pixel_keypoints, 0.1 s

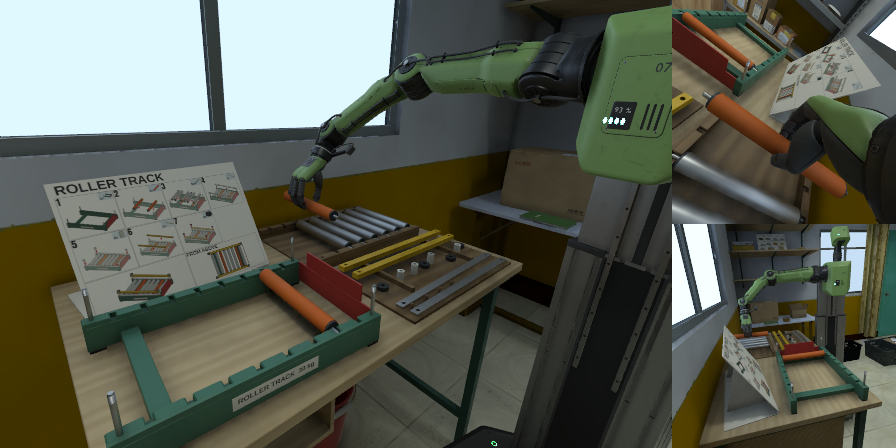R -82 -61 1046, -2 94 34, -74 21 -64, 25, tips 17 26 124, 21 66 125, 5 66 125, -13 65 121. Base. Camera 445, 4 -94 -34

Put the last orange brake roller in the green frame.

R472393490476453486468455495t501539483i499478492m500487495r500495498 B500500500
